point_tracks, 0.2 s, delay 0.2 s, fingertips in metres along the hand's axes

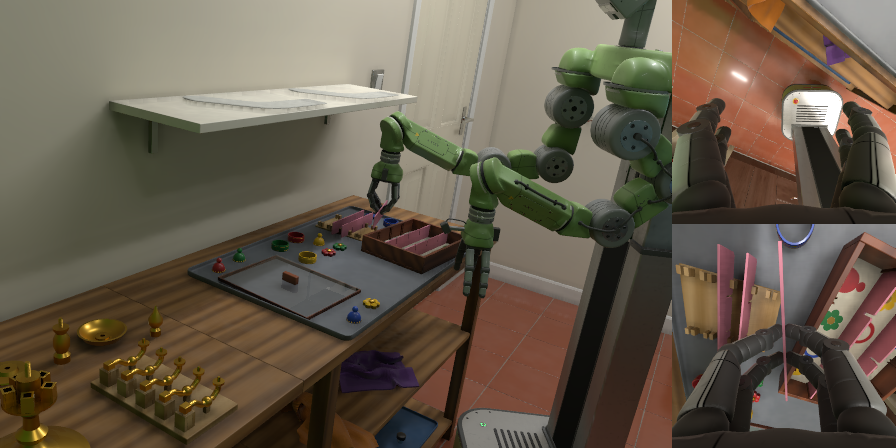R 139 -49 1886, -14 93 34, 95 23 -22, 0, tips 18 -7 146, 18 7 146, -18 7 146, -18 -6 146. L 321 131 1478, -11 94 33, 4 -32 95, 126, tips 18 74 147, 18 -74 147, -18 -74 147, -18 74 147. Base. Camera 657, 11 -94 -33
0: (386.9, 169.7, 1.845)
1: (377.1, 206.5, 1.888)
2: (383.4, 207.9, 1.884)
3 thumb: (0.018, -0.007, 0.146)
4 index: (0.018, 0.007, 0.146)
5 middle: (-0.018, 0.007, 0.146)
6 ring: (-0.018, -0.006, 0.146)
10: (477.3, 230.7, 1.439)
11: (463.6, 265.5, 1.547)
12: (473.4, 290.3, 1.409)
13 thumb: (0.018, 0.074, 0.147)
14 index: (0.018, -0.074, 0.147)
15 middle: (-0.018, -0.074, 0.147)
16 ring: (-0.018, 0.074, 0.147)
base: (0.000, 0.000, 0.000)

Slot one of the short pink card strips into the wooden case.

0: (399.0, 171.5, 1.838)
1: (390.0, 209.1, 1.877)
2: (396.6, 209.7, 1.878)
3 thumb: (0.018, 0.006, 0.139)
4 index: (0.018, -0.012, 0.136)
5 middle: (-0.018, -0.011, 0.137)
6 ring: (-0.018, 0.013, 0.136)
10: (477.4, 230.6, 1.439)
11: (463.6, 265.5, 1.547)
12: (473.5, 290.3, 1.409)
